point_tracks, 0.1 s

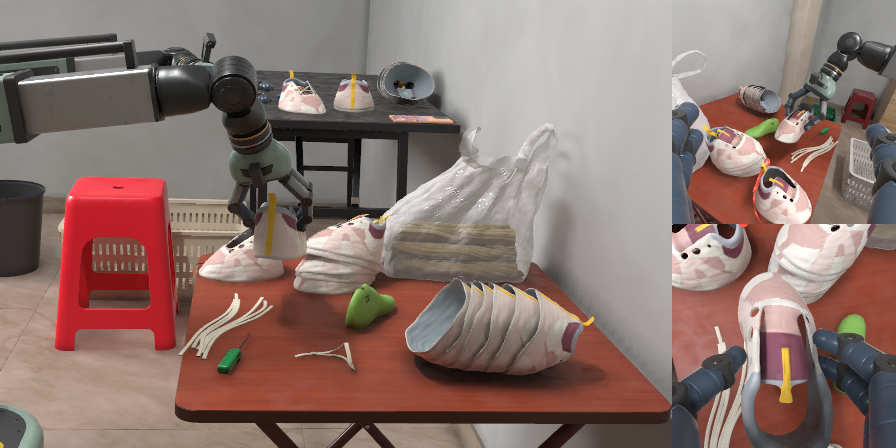R -85 -4 1394, 22 75 63, 98 -16 -15, 53, tips 0 -39 146, 12 30 147, -12 31 146. L -191 -238 1648, 52 32 -80, -84 0 -54, 126, tips 0 75 145, 12 -74 147, -12 -74 147. Camera 508, 5 -96 -26
0: (257.3, 157.0, 1.319)
1: (255.6, 223.9, 1.400)
2: (302.1, 216.4, 1.388)
3: (0.000, -0.039, 0.146)
4: (0.012, 0.030, 0.147)
5: (-0.012, 0.031, 0.146)
10: (200.8, 76.3, 1.743)
11: (190.0, 86.0, 1.608)
12: (264.0, 92.2, 1.687)
13: (0.000, 0.075, 0.145)
14: (0.012, -0.074, 0.147)
15: (-0.012, -0.074, 0.147)

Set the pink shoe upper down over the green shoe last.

0: (298.9, 161.9, 1.314)
1: (301.8, 228.9, 1.394)
2: (345.6, 223.5, 1.372)
3: (0.000, -0.038, 0.146)
4: (0.012, 0.029, 0.146)
5: (-0.012, 0.030, 0.146)
10: (200.9, 76.3, 1.743)
11: (190.0, 86.0, 1.608)
12: (264.0, 92.3, 1.687)
